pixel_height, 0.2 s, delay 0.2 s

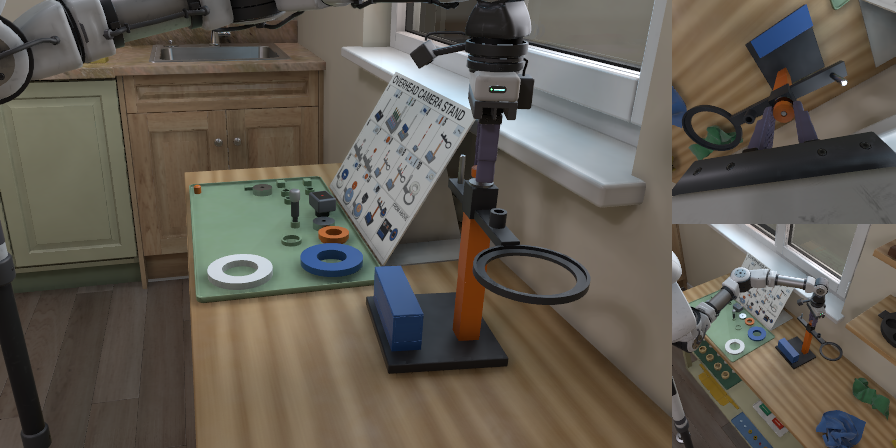R 186 234 739, 0 100 0, 14 0 99, 27. Base. Camera 492, 0 39 92, 100 -1 0

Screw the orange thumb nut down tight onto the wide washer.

R481166258501602500473 B500500500
